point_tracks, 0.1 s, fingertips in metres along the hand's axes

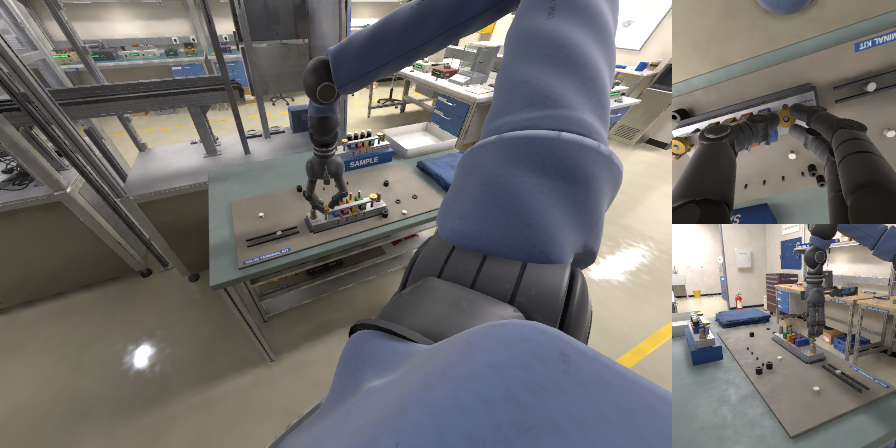R -32 -66 753, 0 72 70, -100 3 -3, 11, tips 0 -17 175, 15 16 177, -15 18 178. Base. Head -48 44. Camera 586, 0 -72 -70
0: (324.2, 171.0, 0.670)
1: (330.1, 202.8, 0.754)
2: (320.6, 203.1, 0.753)
3 thumb: (0.000, -0.017, 0.175)
4 index: (0.015, 0.016, 0.177)
5 middle: (-0.015, 0.018, 0.178)
base: (0.000, 0.000, 0.000)
head: (-0.839, 0.766)

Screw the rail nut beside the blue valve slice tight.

0: (324.2, 172.0, 0.670)
1: (329.3, 204.9, 0.750)
2: (321.5, 202.8, 0.758)
3 thumb: (0.000, -0.015, 0.175)
5 middle: (-0.015, 0.015, 0.177)
head: (-0.838, 0.766)
